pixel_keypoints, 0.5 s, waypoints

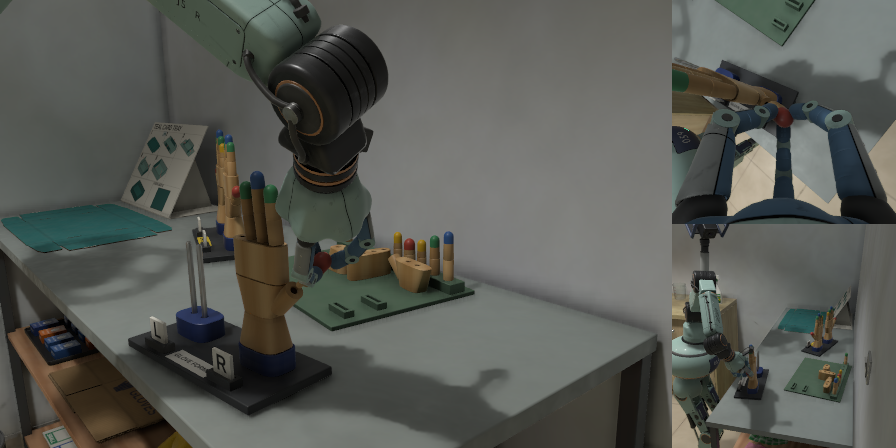R -16 41 685, -4 61 79, 57 66 -48, 16, tips 0 -16 145, 13 8 145, -14 7 145. Base. Camera 372, -3 -97 -22

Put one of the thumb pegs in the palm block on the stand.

R482460513472547510488575513t500524485i471484478m530481475 B500500500
